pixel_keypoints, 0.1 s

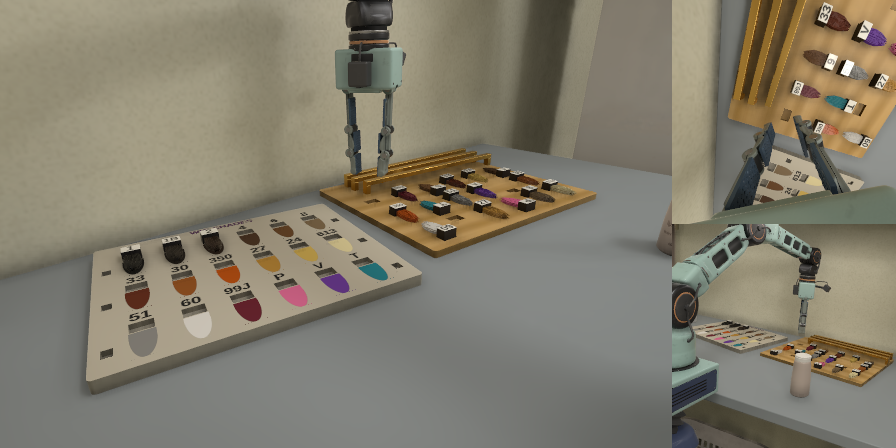R 58 -108 722, 3 92 38, 91 13 -40, 36. Base. Camera 275, -4 -92 -40

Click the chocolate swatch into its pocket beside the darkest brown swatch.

R560296526546396536571404516
